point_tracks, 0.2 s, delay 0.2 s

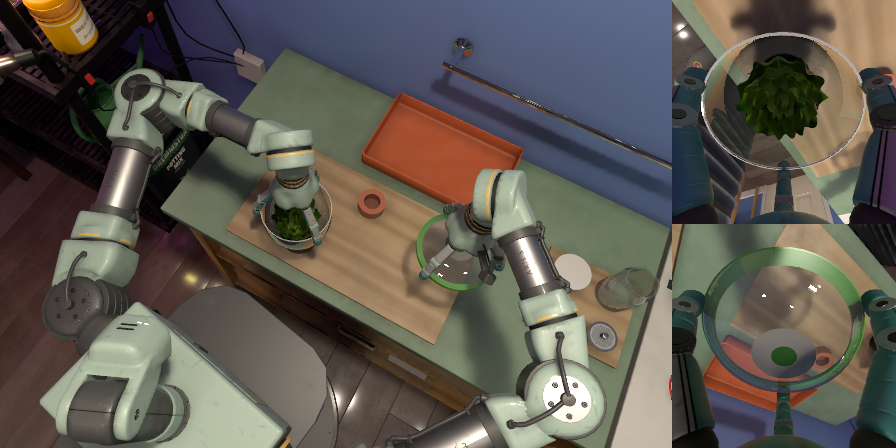R 234 49 907, -3 38 93, -92 -37 12, 142, tips 0 -85 145, 74 41 145, -73 41 146. L -83 -31 985, -3 38 93, 46 -82 35, 142, tips 0 82 146, 72 -42 146, -71 -41 146. Base. Camera 1070, 3 -38 -92
0: (474.9, 225.1, 0.796)
1: (495.9, 264.3, 0.897)
2: (416.5, 232.4, 0.917)
3: (0.000, -0.085, 0.145)
4: (0.074, 0.041, 0.145)
5: (-0.073, 0.041, 0.146)
10: (292.7, 181.9, 0.874)
11: (314.1, 178.0, 1.013)
12: (276.3, 239.9, 0.957)
13: (0.000, 0.082, 0.146)
14: (0.072, -0.042, 0.146)
15: (-0.071, -0.041, 0.146)
base: (0.000, 0.000, 0.000)

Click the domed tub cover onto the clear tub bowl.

0: (475.0, 225.2, 0.796)
1: (494.8, 263.9, 0.898)
2: (417.5, 232.9, 0.916)
3: (0.000, -0.084, 0.145)
4: (0.072, 0.040, 0.146)
5: (-0.070, 0.040, 0.147)
10: (292.5, 183.1, 0.877)
11: (317.8, 184.4, 1.012)
12: (272.0, 235.0, 0.965)
13: (0.000, 0.076, 0.148)
14: (0.061, -0.035, 0.150)
15: (-0.059, -0.034, 0.150)
